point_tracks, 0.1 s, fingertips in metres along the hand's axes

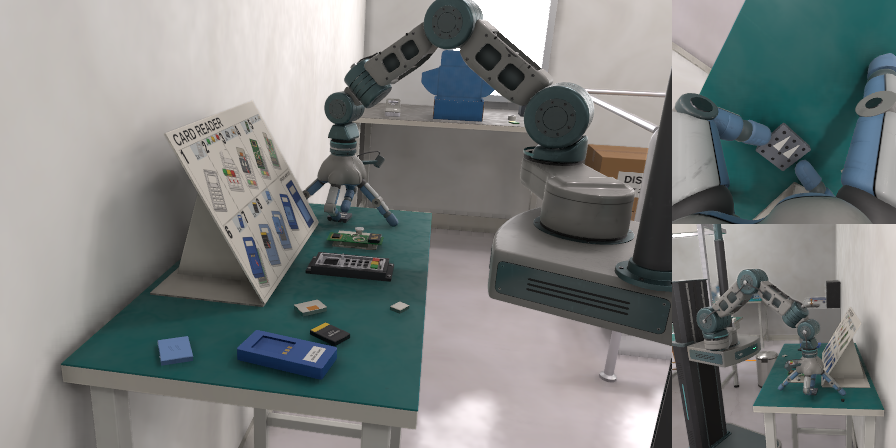R 10 -6 1387, -3 95 32, -31 30 -90, 45, tips 0 -32 128, 124 0 138, 0 32 128, -124 0 138. Base. Camera 429, 3 -95 -32
0: (341.3, 169.5, 1.348)
1: (343.5, 216.2, 1.416)
2: (335.0, 224.4, 1.357)
3 thumb: (0.000, -0.032, 0.128)
4 index: (0.124, 0.000, 0.138)
5 middle: (0.000, 0.032, 0.128)
6 ring: (-0.124, 0.000, 0.138)
base: (0.000, 0.000, 0.000)

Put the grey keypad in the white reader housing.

0: (341.2, 169.5, 1.348)
1: (343.0, 216.5, 1.414)
2: (335.2, 224.0, 1.360)
3 thumb: (0.000, -0.027, 0.127)
5 middle: (0.000, 0.027, 0.127)
6 ring: (-0.125, 0.000, 0.137)
